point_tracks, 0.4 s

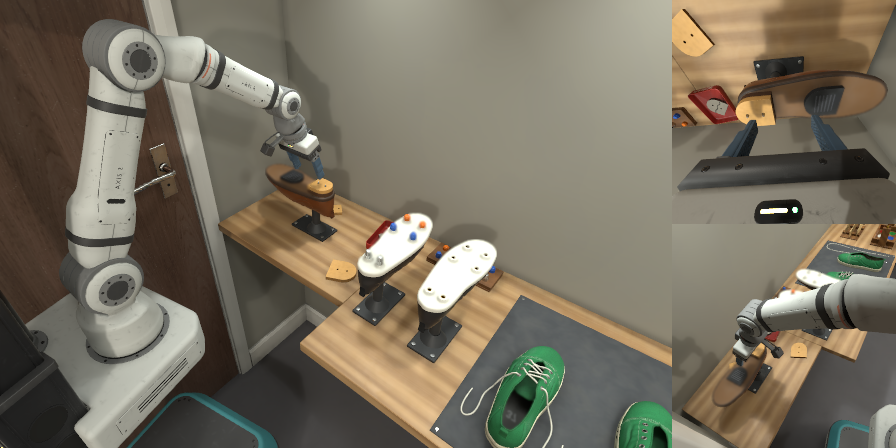R -76 -151 1146, 22 60 77, -76 -39 52, 77. Camera 778, -1 -80 -60
0: (294.4, 134.9, 1.054)
1: (320.5, 173.8, 1.121)
2: (294.9, 162.5, 1.172)

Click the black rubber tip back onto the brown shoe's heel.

0: (277.6, 132.1, 1.094)
1: (304.1, 169.7, 1.160)
2: (280.2, 159.0, 1.212)
